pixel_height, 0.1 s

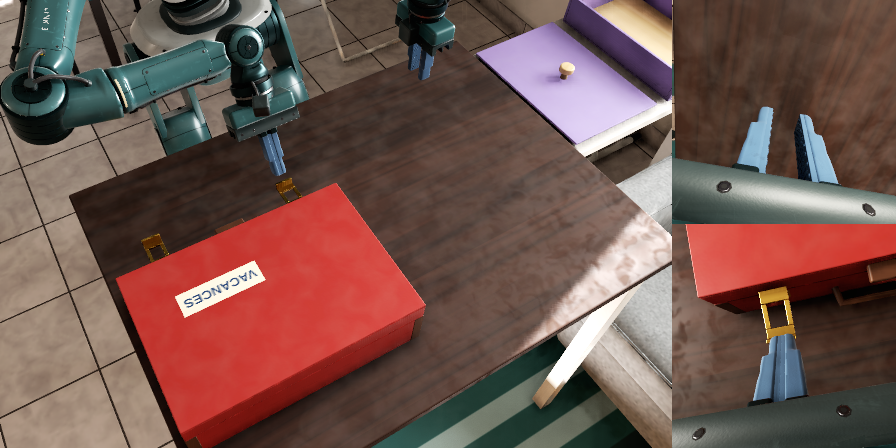R -99 802 704, 24 88 -41, -86 0 -51, 0. L 157 785 937, 0 100 0, 53 0 -85, 22. Base. Camera 924, 0 81 59, 100 0 0

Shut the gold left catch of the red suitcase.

R278168117500500500500 L418067139
